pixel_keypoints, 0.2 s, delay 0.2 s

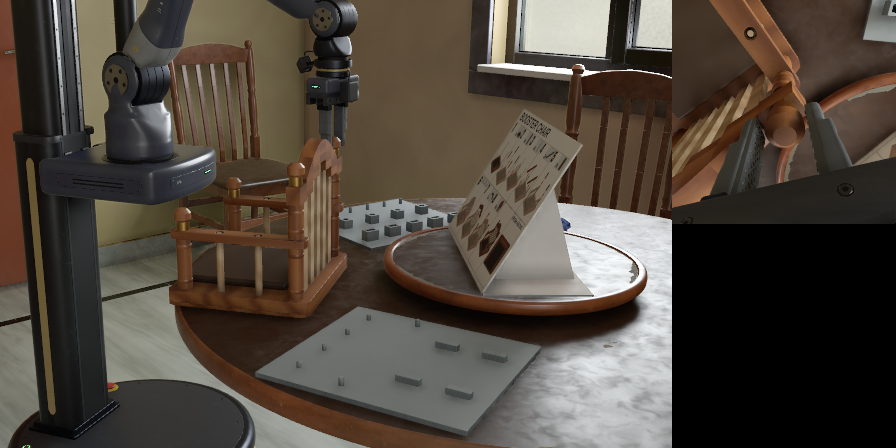R -6 -155 1596, 0 96 27, 54 -23 81, 35. Base. Camera 535, 1 -96 -27

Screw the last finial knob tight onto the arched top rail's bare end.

R496279501501378499492371502 B500500500
